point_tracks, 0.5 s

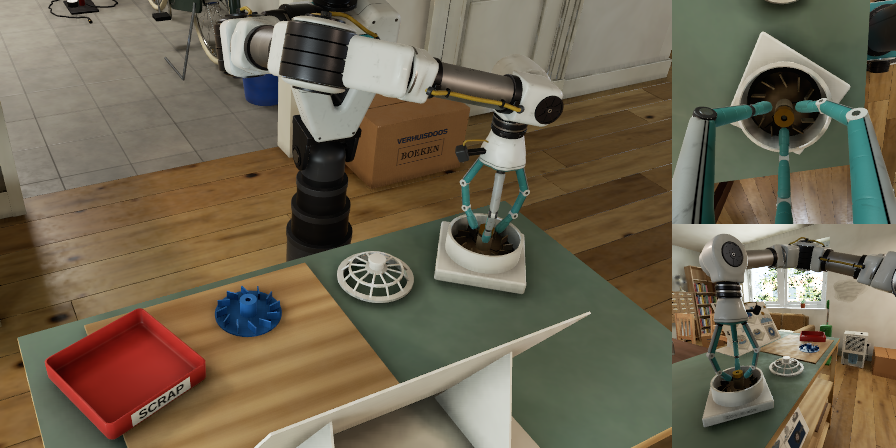R 280 9 1314, -6 82 57, 21 -55 81, 37, tips 0 -25 199, 22 12 199, -22 13 199. Camera 826, 6 -82 -58
0: (497.9, 172.4, 1.246)
1: (485.1, 236.7, 1.291)
2: (486.3, 219.5, 1.337)
3: (0.000, -0.025, 0.199)
4: (0.022, 0.012, 0.199)
5: (-0.022, 0.013, 0.199)

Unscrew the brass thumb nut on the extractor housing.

0: (498.0, 172.5, 1.245)
1: (482.5, 235.0, 1.295)
2: (488.8, 221.2, 1.333)
3: (0.000, -0.020, 0.199)
4: (0.018, 0.010, 0.199)
5: (-0.018, 0.011, 0.199)
